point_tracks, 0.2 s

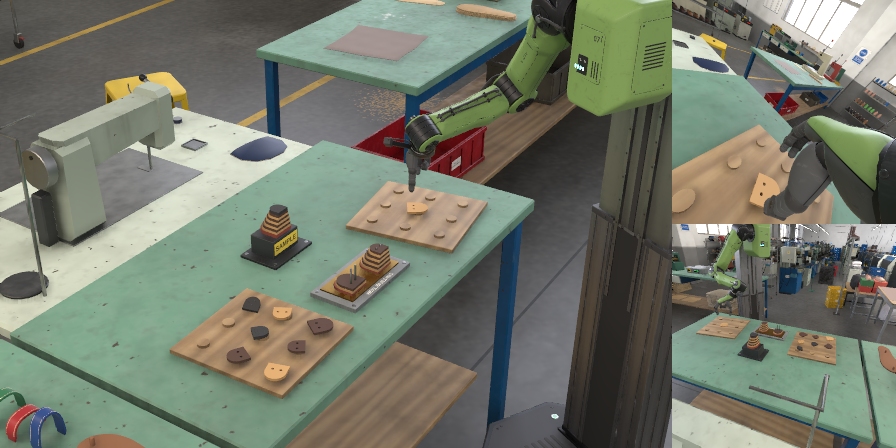R 197 -118 2562, -4 81 58, 15 -57 81, 67, tips 15 6 125, 24 87 125, 6 87 126, -10 40 66. Base. Camera 1283, -1 -87 -49
0: (416.5, 136.5, 2.492)
1: (410.7, 186.1, 2.527)
2: (413.6, 168.0, 2.597)
3: (0.015, 0.006, 0.125)
4: (0.024, 0.087, 0.125)
5: (0.006, 0.087, 0.126)
6: (-0.010, 0.040, 0.066)
base: (0.000, 0.000, 0.000)

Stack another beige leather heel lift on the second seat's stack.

0: (415.7, 136.5, 2.490)
1: (410.0, 186.1, 2.525)
2: (412.9, 167.9, 2.595)
5: (0.006, 0.088, 0.126)
base: (-0.007, 0.000, -0.034)
